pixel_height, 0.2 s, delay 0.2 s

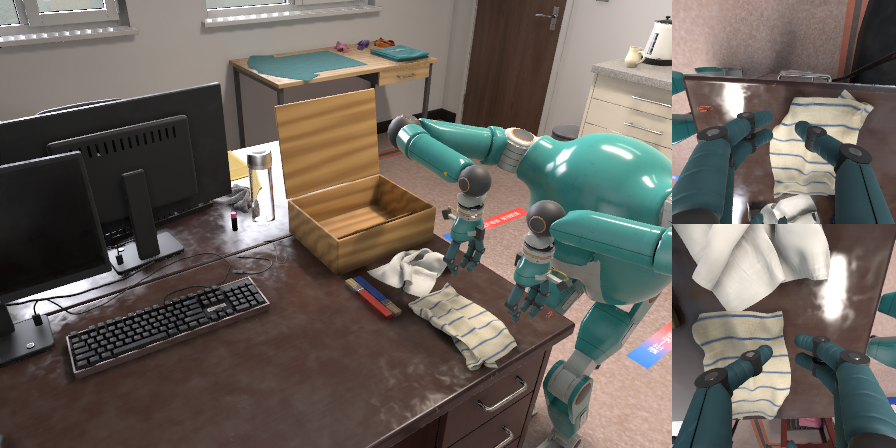R 315 728 1031, 0 100 0, 82 0 57, 24, tips 0 -21 145, 12 20 146, -12 20 146. L 412 726 860, 0 100 0, -83 0 -56, 23, tips 0 21 145, 12 -20 146, -12 -20 146. Base. Camera 810, 0 51 86, 100 -1 0

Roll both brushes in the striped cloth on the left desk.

R453279049500500500496t500503499i500497499m500497499 L509326051500500500501t500501500i500500501m500500500 B500500500
